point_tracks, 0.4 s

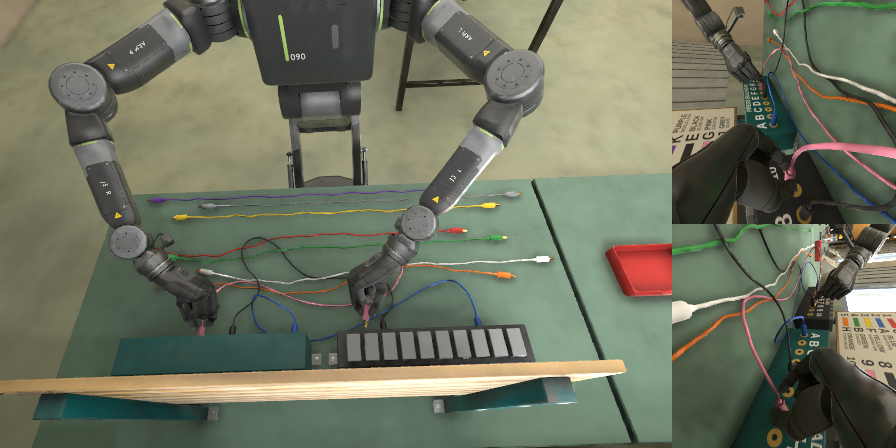R -295 215 750, 6 97 24, 100 -6 -1, 9, tips 15 30 124, 15 64 125, 6 43 74, -10 41 66, -21 39 60. L 64 186 736, 1 97 23, 100 -1 -1, 1, tips 15 -35 124, 18 -57 126, 7 -45 63, -10 -43 56, -22 -41 51. Base. Camera 809, -3 -50 -87
0: (191.6, 270.0, 0.721)
1: (193.9, 321.7, 0.750)
2: (207.1, 320.9, 0.750)
3: (0.015, 0.030, 0.124)
4: (0.015, 0.064, 0.125)
5: (0.006, 0.043, 0.074)
6: (-0.010, 0.041, 0.066)
7: (-0.021, 0.039, 0.060)
10: (365.3, 256.7, 0.708)
11: (369.9, 309.6, 0.736)
12: (360.0, 309.8, 0.736)
13: (0.015, -0.035, 0.124)
14: (0.018, -0.057, 0.126)
15: (0.007, -0.045, 0.063)
16: (-0.010, -0.043, 0.056)
17: (-0.022, -0.041, 0.051)
base: (0.000, 0.000, 0.000)

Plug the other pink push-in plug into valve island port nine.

0: (191.5, 269.8, 0.721)
1: (193.7, 321.5, 0.750)
2: (207.0, 320.7, 0.749)
3: (0.015, 0.029, 0.124)
10: (365.9, 261.7, 0.712)
11: (370.3, 313.9, 0.741)
12: (361.0, 314.0, 0.741)
13: (0.020, -0.059, 0.114)
14: (0.020, -0.034, 0.115)
15: (0.007, -0.044, 0.063)
16: (-0.010, -0.042, 0.056)
17: (-0.021, -0.041, 0.051)
